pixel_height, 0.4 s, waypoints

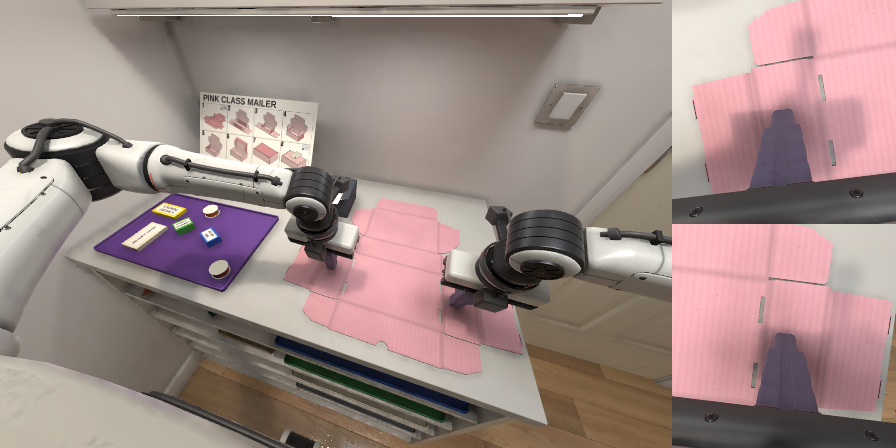R 251 434 232, 9 96 25, 94 0 -35, 0. L -10 433 328, 10 96 26, 94 -1 -35, 0. Base. Head 17 43. Camera 451, 0 68 73, 100 0 0

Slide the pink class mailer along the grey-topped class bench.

R454304013499500500501 L328265013498500502501 B500500500 E500500
